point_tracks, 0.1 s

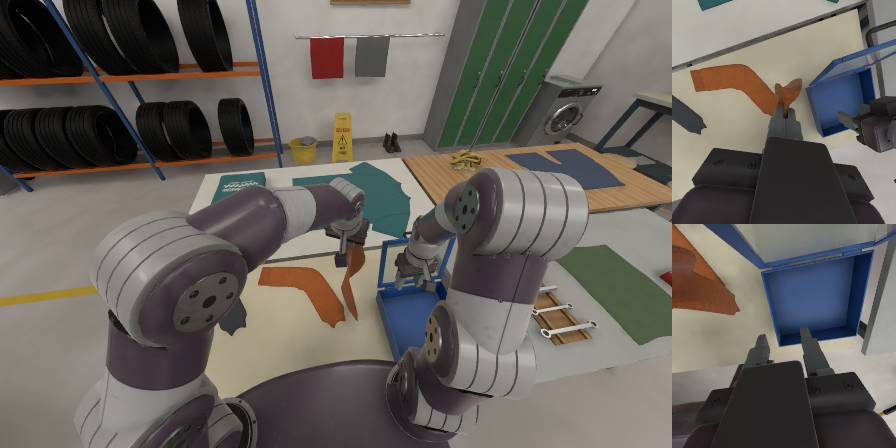R 212 173 662, 0 71 71, 98 -13 12, 46. L 36 50 606, 11 42 90, 94 24 -22, 4. Base. Camera 1655, 0 -70 -71
0: (417.2, 257.1, 0.577)
1: (396.1, 283.3, 0.658)
2: (417.3, 279.7, 0.666)
10: (345.6, 222.9, 0.498)
11: (352.7, 242.7, 0.603)
12: (344.1, 240.4, 0.609)
base: (0.000, 0.000, 0.000)

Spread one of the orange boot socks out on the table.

0: (417.0, 257.0, 0.577)
1: (396.0, 283.3, 0.658)
2: (417.2, 279.7, 0.666)
10: (346.9, 223.1, 0.497)
11: (353.4, 242.8, 0.603)
12: (346.3, 240.8, 0.608)
